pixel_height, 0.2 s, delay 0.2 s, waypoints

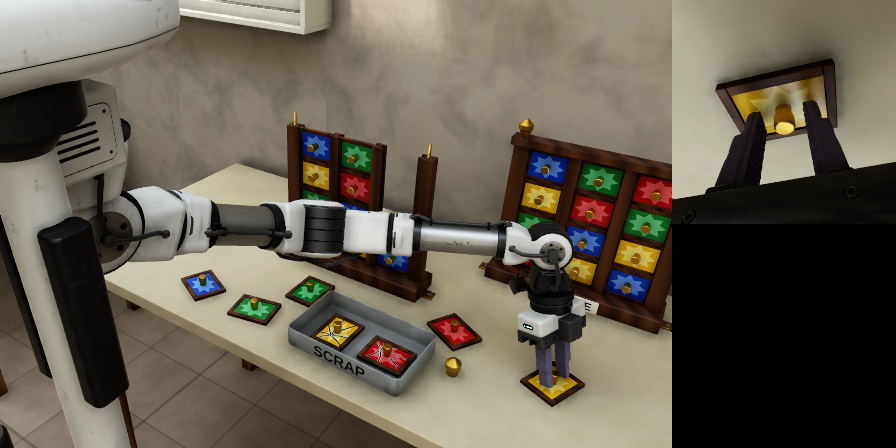R 375 674 713, 16 96 -24, 83 0 55, 31. Base. Camera 697, 1 49 87, 100 -2 0

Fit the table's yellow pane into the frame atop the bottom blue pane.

R553373024500499500469 B500500500
